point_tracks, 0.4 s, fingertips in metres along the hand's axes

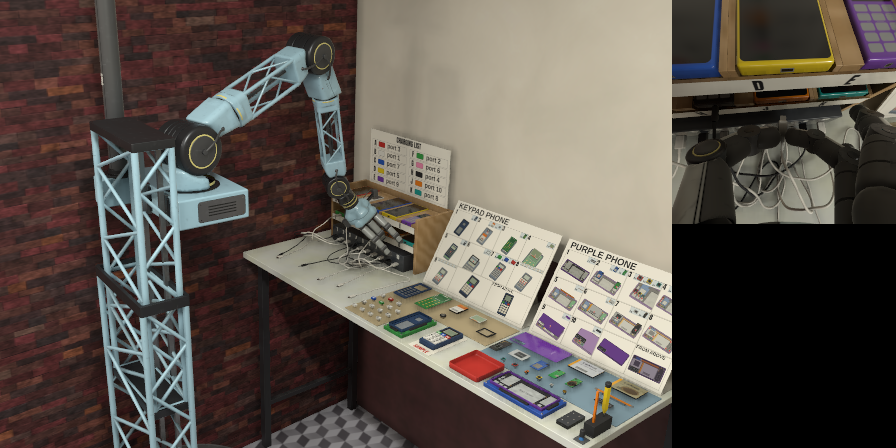R 147 47 2694, 54 66 53, 49 27 -83, 4, tips 0 -16 158, 30 94 176, 0 11 161, -30 95 176. Camera 1063, 1 -94 -34
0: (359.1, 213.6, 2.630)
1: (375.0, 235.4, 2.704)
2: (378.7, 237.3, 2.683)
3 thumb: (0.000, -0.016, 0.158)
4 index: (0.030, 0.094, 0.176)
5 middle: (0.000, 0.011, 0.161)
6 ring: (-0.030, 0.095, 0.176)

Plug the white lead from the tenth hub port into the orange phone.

0: (360.9, 213.4, 2.633)
1: (376.9, 235.3, 2.705)
2: (379.9, 236.9, 2.688)
3 thumb: (0.000, -0.011, 0.154)
4 index: (0.030, 0.093, 0.177)
5 middle: (0.000, 0.006, 0.159)
6 ring: (-0.030, 0.094, 0.176)
